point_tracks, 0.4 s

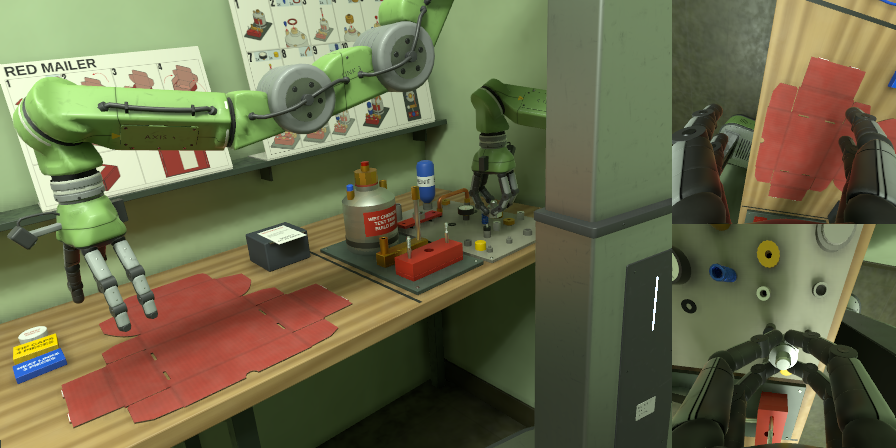R 376 -37 1186, 12 94 32, 70 15 -70, 1, tips 19 -8 144, 18 8 145, -18 9 144, -18 -10 145. L -309 107 687, 12 94 31, -73 -13 67, 126, tips 18 74 147, 18 -74 147, -18 -74 147, -18 74 147. Base. Camera 458, -12 -94 -31
0: (492.2, 157.8, 1.148)
1: (489.2, 206.8, 1.193)
2: (497.3, 207.9, 1.179)
3: (0.019, -0.008, 0.144)
4: (0.018, 0.008, 0.145)
5: (-0.018, 0.009, 0.144)
6: (-0.018, -0.010, 0.145)
10: (86.8, 218.3, 0.649)
11: (89.5, 289.0, 0.736)
12: (135.5, 313.9, 0.638)
13: (0.018, 0.074, 0.147)
14: (0.018, -0.074, 0.147)
15: (-0.018, -0.074, 0.147)
16: (-0.018, 0.074, 0.147)
base: (0.000, 0.000, 0.000)

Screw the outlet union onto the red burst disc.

0: (446.7, 134.0, 1.144)
1: (444.9, 184.9, 1.182)
2: (453.6, 184.2, 1.179)
3: (0.018, 0.001, 0.140)
4: (0.018, -0.009, 0.136)
5: (-0.018, -0.006, 0.137)
6: (-0.018, 0.009, 0.136)
10: (86.5, 218.5, 0.650)
11: (89.3, 289.2, 0.736)
12: (135.1, 314.1, 0.639)
